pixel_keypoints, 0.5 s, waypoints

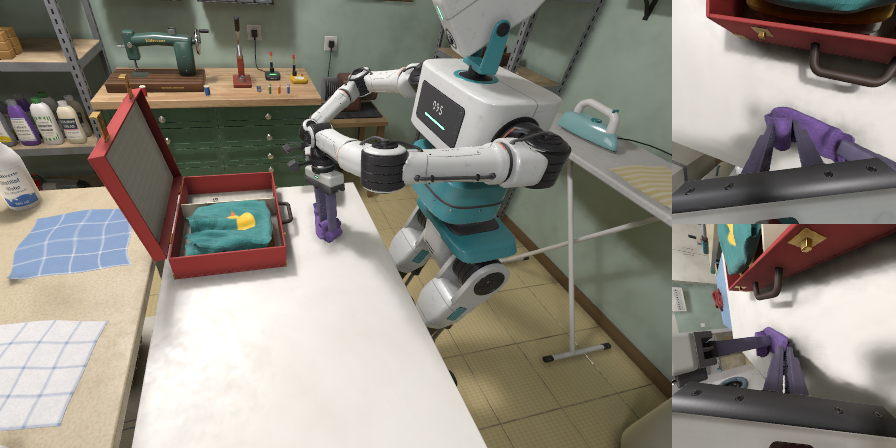R -50 -67 1105, 15 95 -27, -2 27 96, 4. L -23 0 1027, 6 89 46, -56 -35 75, 34. Base. Camera 681, 7 -77 -63

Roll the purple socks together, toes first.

R478415500483466504483468496 L490442492486492499496503501 B500500500
